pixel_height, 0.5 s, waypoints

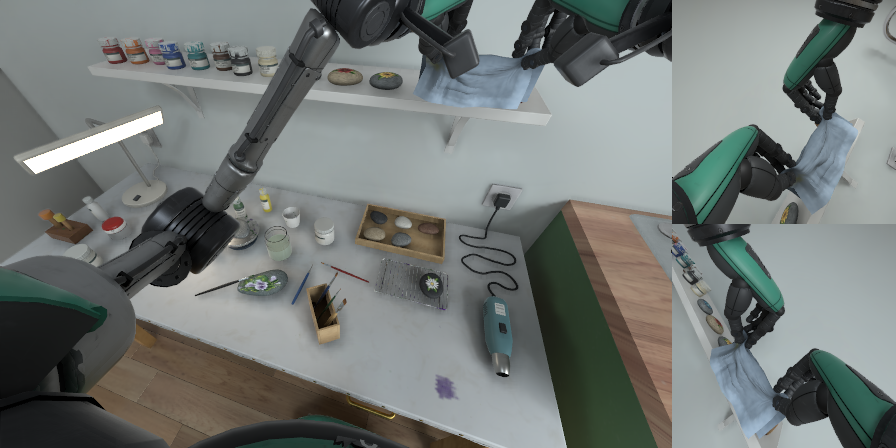R 256 95 408, 12 70 70, -30 -65 70, 0, tips 16 36 124, 22 52 126, 3 51 126, -12 46 122, -27 49 109. L 149 95 440, 32 70 64, -65 65 -39, 0, tips 16 -37 125, 25 -52 126, 4 -52 126, -12 -48 122, -27 -49 109. Base. Camera 662, -1 72 69, 100 1 0

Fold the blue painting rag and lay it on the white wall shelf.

R524050568500500500500t502521492i497485494m501493496r500501500l500501500 L437046567500500500499t501479491i496514494m501508496r500500500l500500500 B500499499
